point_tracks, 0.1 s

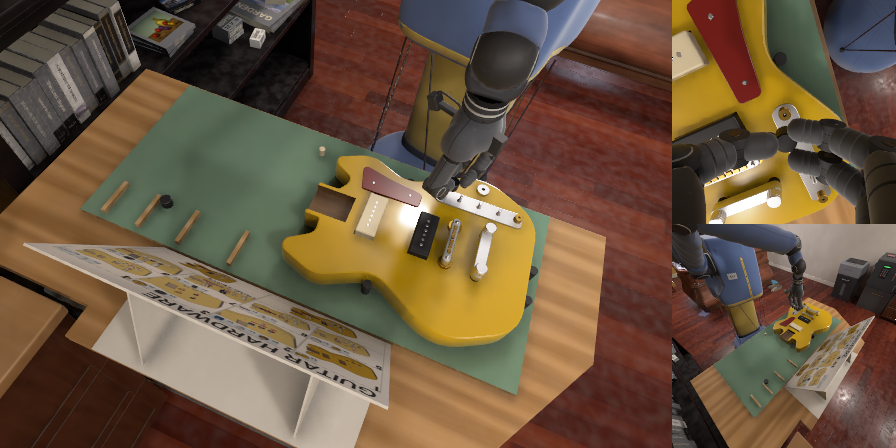R 201 -71 780, -1 51 86, 74 -58 35, 7, tips 0 -17 158, 15 12 161, -15 14 161. Base. Camera 716, 8 -52 -85
0: (470.7, 135.2, 0.676)
1: (446.6, 186.4, 0.775)
2: (456.9, 177.8, 0.785)
3: (0.000, -0.017, 0.158)
4: (0.015, 0.012, 0.161)
5: (-0.015, 0.014, 0.161)
base: (0.000, 0.000, 0.000)

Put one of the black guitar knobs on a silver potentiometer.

0: (499.9, 145.3, 0.676)
1: (475.0, 194.7, 0.776)
2: (480.9, 187.3, 0.784)
3: (0.000, -0.010, 0.155)
4: (0.015, 0.005, 0.156)
5: (-0.015, 0.005, 0.156)
